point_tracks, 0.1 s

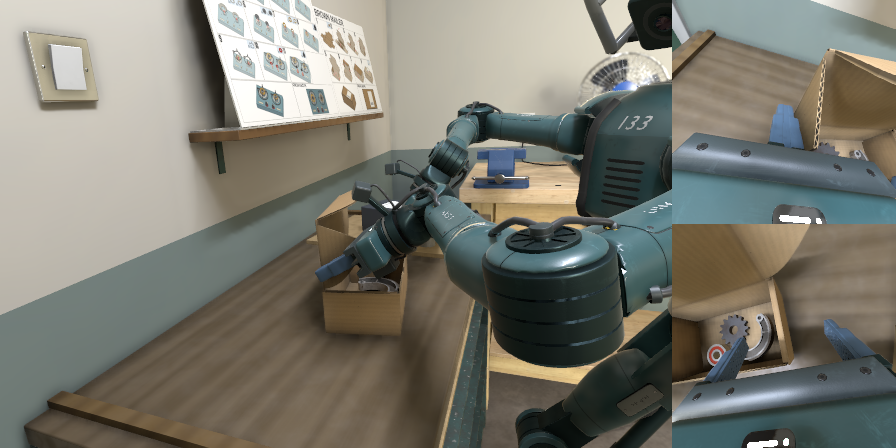R 112 43 894, -50 81 30, 21 -21 95, 106. L -17 78 694, -78 46 42, 33 -26 91, 0. Base. Camera 1165, -7 -96 -26
0: (421.7, 195.7, 0.859)
1: (386.1, 252.4, 0.834)
2: (391.8, 236.4, 0.955)
10: (386.1, 238.2, 0.644)
11: (326.3, 269.5, 0.703)
12: (322.0, 274.1, 0.685)
base: (0.000, 0.000, 0.000)

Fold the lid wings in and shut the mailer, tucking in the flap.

0: (420.5, 178.7, 0.870)
1: (379.0, 228.7, 0.841)
2: (390.1, 222.0, 0.961)
10: (386.2, 238.0, 0.645)
11: (326.4, 269.4, 0.704)
12: (322.1, 273.9, 0.685)
